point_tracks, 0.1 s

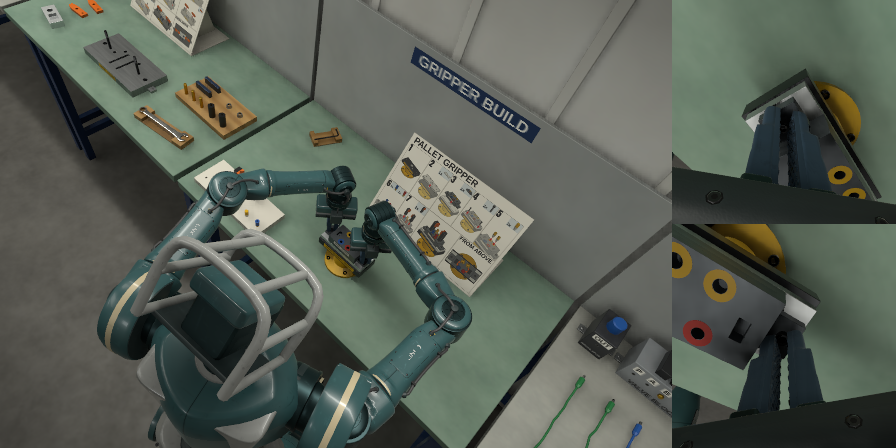R 83 97 1349, -12 56 82, 99 7 9, 8. L -10 8 1399, -12 57 81, 99 8 10, 8. Base. Camera 1253, 11 -56 -82
0: (372.4, 234.4, 1.250)
1: (359.8, 257.4, 1.347)
2: (369.6, 258.0, 1.350)
10: (336.6, 200.7, 1.302)
11: (336.2, 226.2, 1.400)
12: (326.6, 225.5, 1.398)
base: (0.000, 0.000, 0.000)

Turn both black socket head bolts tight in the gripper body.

0: (371.9, 234.5, 1.250)
1: (357.5, 257.4, 1.347)
2: (370.9, 258.1, 1.350)
10: (337.1, 200.8, 1.302)
11: (338.6, 226.1, 1.402)
12: (325.5, 225.2, 1.398)
